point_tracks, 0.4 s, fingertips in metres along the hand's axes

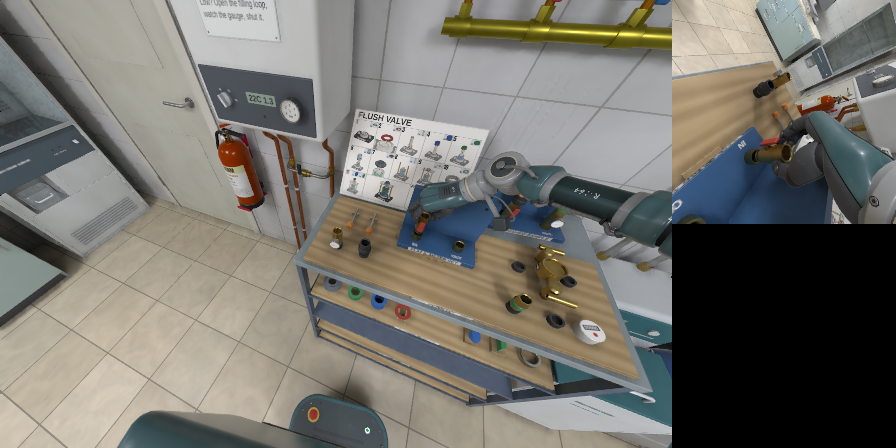R 251 -17 631, 2 41 91, -99 -9 6, 21, tips 15 29 124, 24 66 125, 6 65 125, -10 43 56, -22 42 51. Base. Camera 1446, 0 -66 -75
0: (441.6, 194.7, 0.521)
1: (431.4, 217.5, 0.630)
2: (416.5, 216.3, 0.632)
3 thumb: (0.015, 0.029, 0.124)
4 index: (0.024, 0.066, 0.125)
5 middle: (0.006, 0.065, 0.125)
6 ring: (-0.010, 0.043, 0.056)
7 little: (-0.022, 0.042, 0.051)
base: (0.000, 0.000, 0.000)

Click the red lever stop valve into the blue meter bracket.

0: (442.3, 194.5, 0.521)
1: (429.2, 217.2, 0.630)
2: (419.7, 216.4, 0.632)
3 thumb: (0.017, 0.053, 0.115)
4 index: (0.022, 0.052, 0.121)
5 middle: (0.006, 0.053, 0.120)
6 ring: (-0.011, 0.044, 0.055)
7 little: (-0.021, 0.042, 0.050)
